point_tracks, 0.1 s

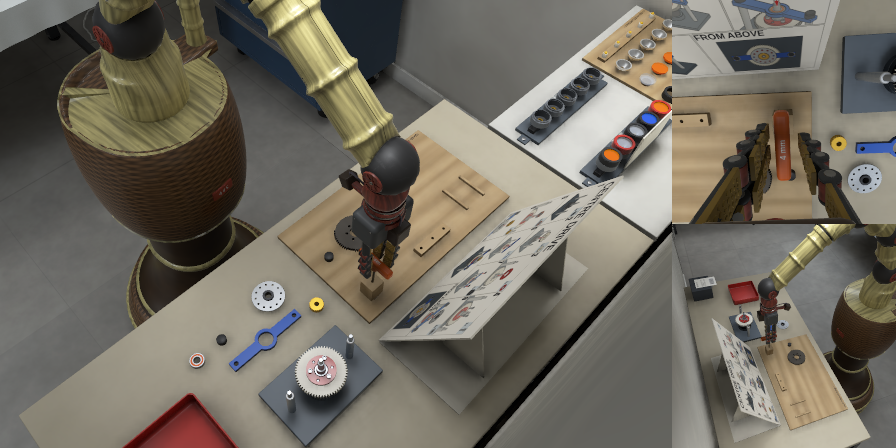R 70 67 1056, -2 54 84, -72 57 -38, 32. Base. Camera 1039, 1 -56 -83
0: (379.7, 225.0, 0.955)
1: (384.2, 252.0, 1.066)
2: (363.8, 269.5, 1.046)
base: (0.000, 0.000, 0.000)

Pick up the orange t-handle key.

0: (379.7, 225.0, 0.955)
1: (378.1, 257.4, 1.060)
2: (370.2, 264.1, 1.053)
